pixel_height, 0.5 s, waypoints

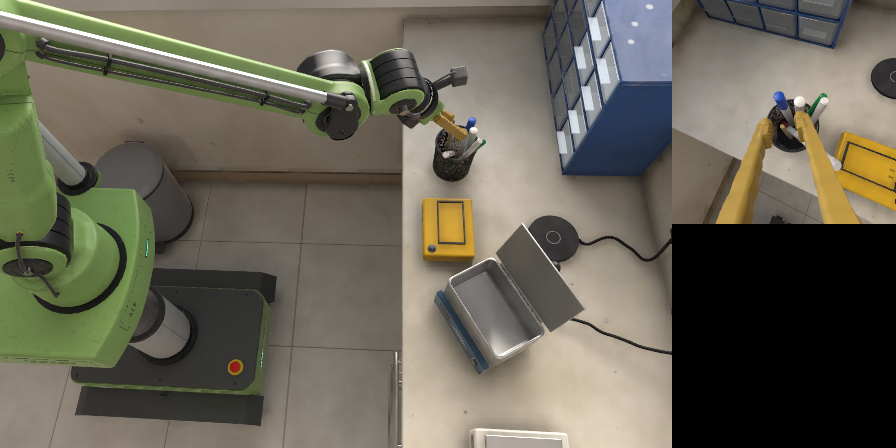R 171 851 599, 48 84 26, 49 0 -87, 28. Camera 1000, -6 90 42, 100 7 0

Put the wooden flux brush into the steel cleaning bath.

R452125150500500500472
